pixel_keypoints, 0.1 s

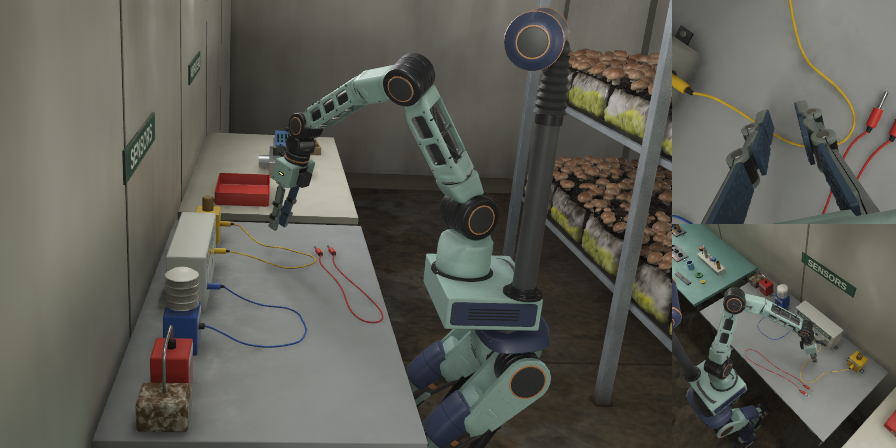R -151 -10 2079, -27 84 46, 60 -23 77, 28. Base. Camera 802, 6 -94 -33

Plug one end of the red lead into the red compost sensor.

R464435506447494509461490507 B500500500
